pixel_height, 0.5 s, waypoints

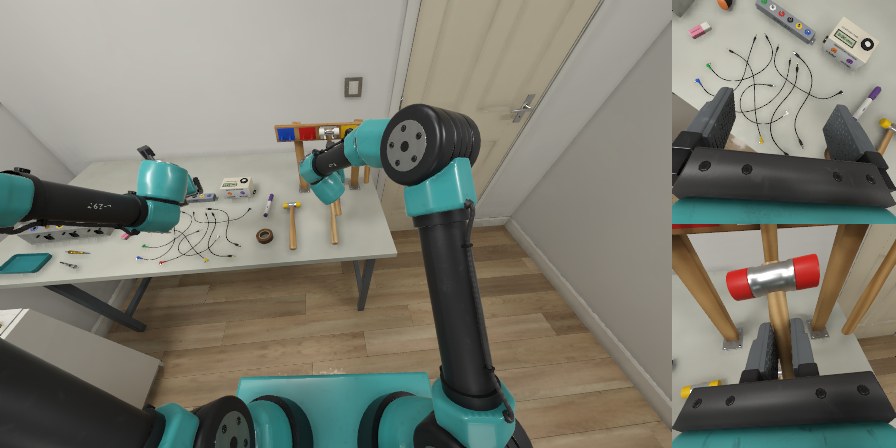R -16 474 717, 4 26 96, 98 -17 0, 17. L -458 420 508, -45 66 60, 83 7 55, 94. Camera 680, 0 74 67, 100 0 0

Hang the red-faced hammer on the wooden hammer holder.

R308155242565486520483 L177192260
